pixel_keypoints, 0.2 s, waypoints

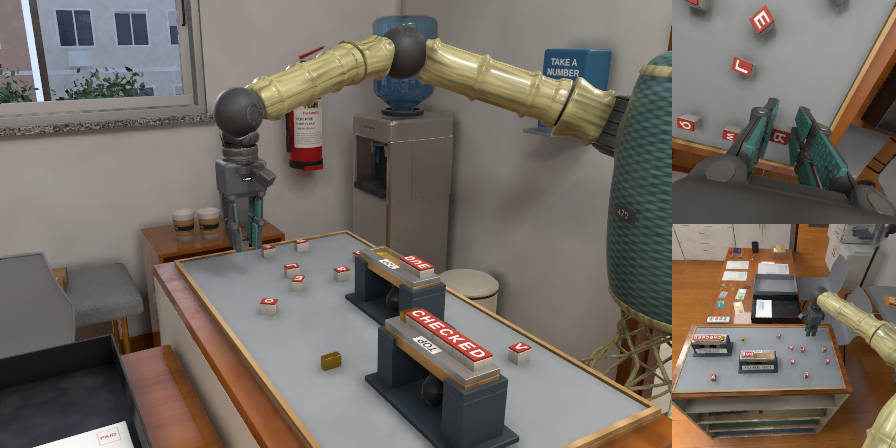R -171 25 1095, 0 95 31, -87 15 -46, 25. Camera 445, -1 -95 -31

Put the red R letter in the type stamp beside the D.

R420420482428515474418515491
